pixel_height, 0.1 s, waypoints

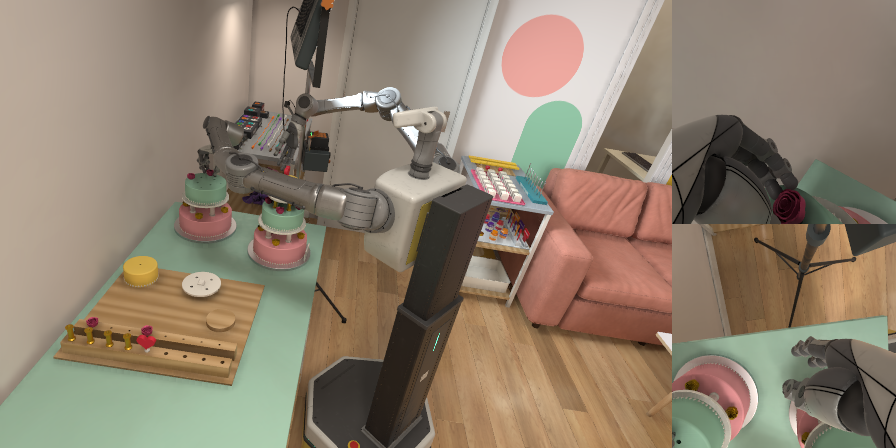R -163 686 1720, -69 41 -59, 31 91 27, 45, tips 26 88 116, 35 145 115, 6 155 121, -23 146 116. L -402 795 1665, -4 100 2, 87 4 -49, 32, tips 15 -26 134, 26 -74 135, 7 -74 135, -11 -47 60. Base. Camera 1027, 7 50 86, 99 -15 0

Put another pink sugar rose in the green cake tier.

R272149341500500500499t500501500m500500500r500500500 L210170234500500500502t500500500i500499500m500499500r500502506 B500500500
